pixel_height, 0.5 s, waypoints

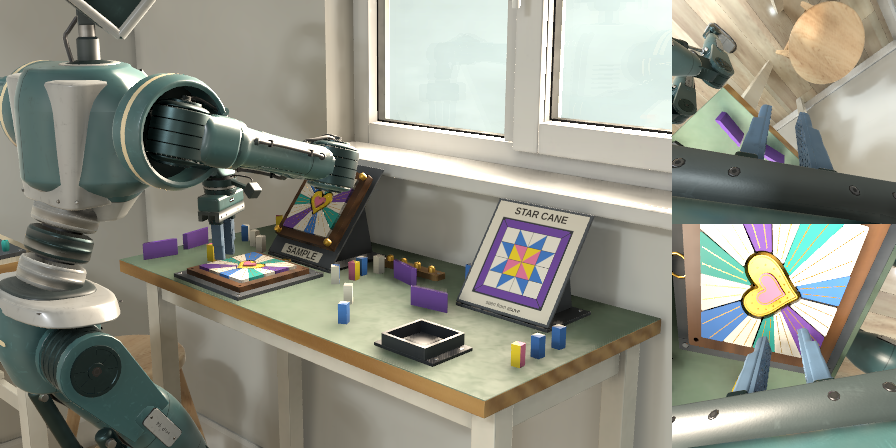R -232 522 1853, 2 100 -1, -36 0 -93, 31. L -494 418 2097, 0 100 -1, 18 1 98, 28. Base. Camera 572, 0 25 97, 100 2 0

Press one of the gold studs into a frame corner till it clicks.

R308248066498464496490 L117177154 B500500500
